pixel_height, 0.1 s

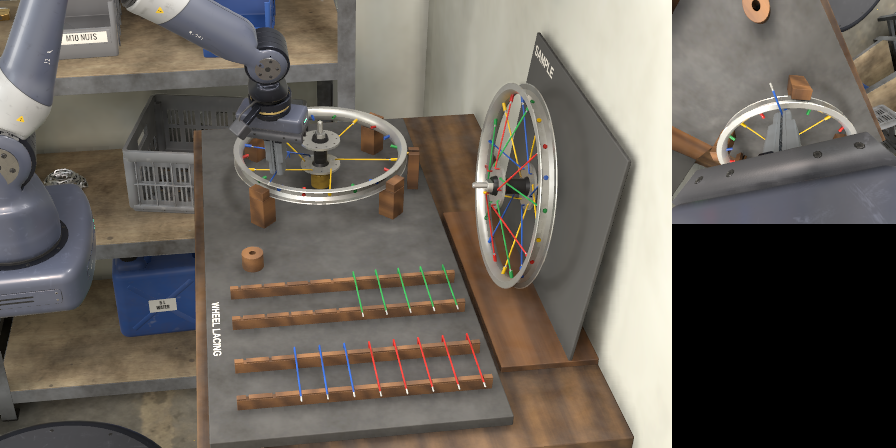R -102 893 1502, 4 99 16, -96 0 27, 1. Base. Camera 1036, 0 56 83, 100 0 0

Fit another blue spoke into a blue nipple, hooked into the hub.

R278153134501505499499 B500500500
